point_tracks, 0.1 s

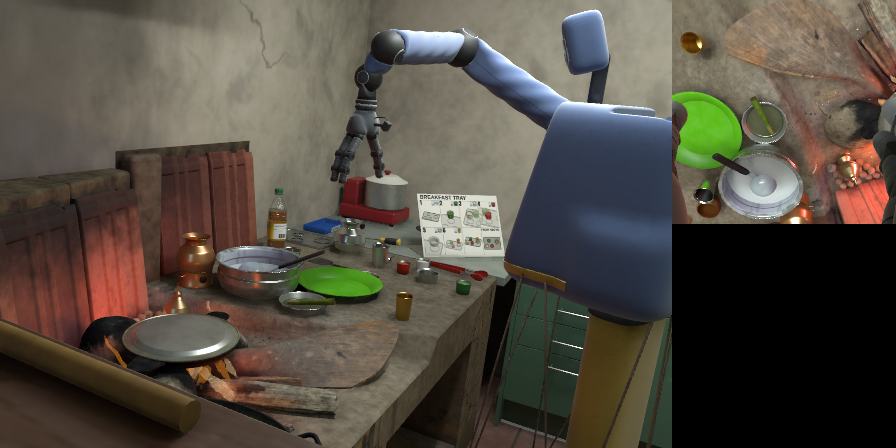R 67 -143 1704, -8 97 23, -66 12 -74, 152, tips 0 -91 177, 15 89 178, -15 89 178. Base. Camera 748, 8 -97 -23
0: (362.7, 129.7, 1.676)
1: (377.5, 170.6, 1.768)
2: (338.7, 174.3, 1.640)
3: (0.000, -0.091, 0.177)
4: (0.015, 0.089, 0.178)
5: (-0.015, 0.089, 0.178)
base: (0.000, 0.000, 0.000)

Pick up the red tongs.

0: (369.2, 133.8, 1.710)
1: (378.7, 173.4, 1.801)
2: (351.0, 178.1, 1.674)
3: (0.000, -0.079, 0.176)
4: (0.015, 0.077, 0.178)
5: (-0.015, 0.077, 0.178)
